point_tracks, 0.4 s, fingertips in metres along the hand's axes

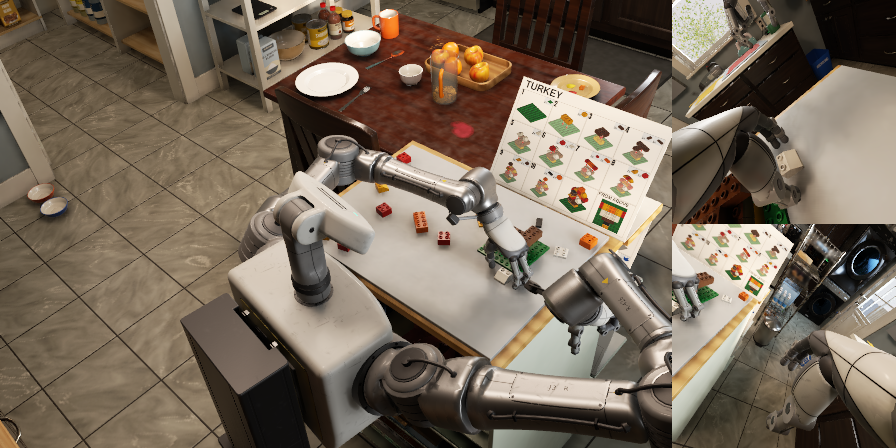R 501 218 1371, 11 73 67, 80 -47 38, 74, tips 11 6 134, 25 96 135, 7 96 135, -11 43 71. L 409 120 1681, 12 73 67, -63 -46 62, 67, tips 12 -9 134, 25 -92 136, 6 -92 135, -11 -43 71. Base. Camera 1291, -11 -73 -67
0: (596.3, 292.9, 1.290)
1: (571.9, 345.9, 1.353)
2: (603.2, 320.6, 1.389)
3 thumb: (0.011, 0.006, 0.134)
4 index: (0.025, 0.096, 0.135)
5 middle: (0.007, 0.096, 0.135)
6 ring: (-0.011, 0.043, 0.071)
10: (505.3, 236.8, 1.601)
11: (489.5, 263.4, 1.709)
12: (517.6, 281.7, 1.654)
13 thumb: (0.012, -0.009, 0.134)
14 index: (0.025, -0.092, 0.136)
15 middle: (0.006, -0.092, 0.135)
16 ring: (-0.011, -0.043, 0.071)
base: (0.000, 0.000, 0.000)

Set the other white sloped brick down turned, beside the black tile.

0: (596.3, 292.9, 1.290)
1: (571.8, 346.1, 1.353)
2: (603.3, 320.5, 1.389)
3 thumb: (0.012, 0.005, 0.134)
4 index: (0.026, 0.096, 0.135)
6 ring: (-0.011, 0.044, 0.071)
10: (504.7, 214.8, 1.570)
11: (488.1, 243.8, 1.677)
12: (517.7, 260.7, 1.624)
15 middle: (0.006, -0.093, 0.135)
